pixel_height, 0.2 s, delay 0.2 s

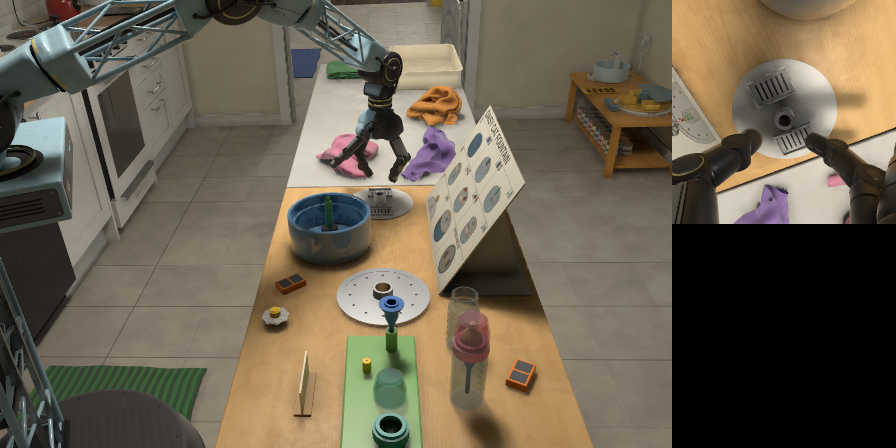R 82 709 1454, -1 100 -1, -86 0 50, 47, tips 0 -36 176, 30 123 158, 0 34 178, -30 122 159. Base. Camera 804, -2 51 86, 100 5 0

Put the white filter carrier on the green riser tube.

R379188043500502500500t500500500i500502498m500500500r500503497 B500500500
